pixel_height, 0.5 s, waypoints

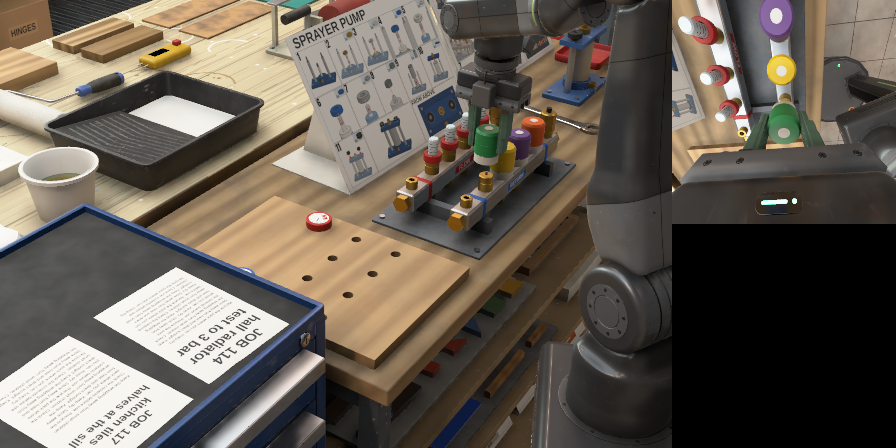R 253 689 1377, -1 100 0, 82 0 -58, 41. Base. Camera 846, 0 53 85, 100 0 0

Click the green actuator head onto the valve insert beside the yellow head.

R488148142500500499491 B500500500
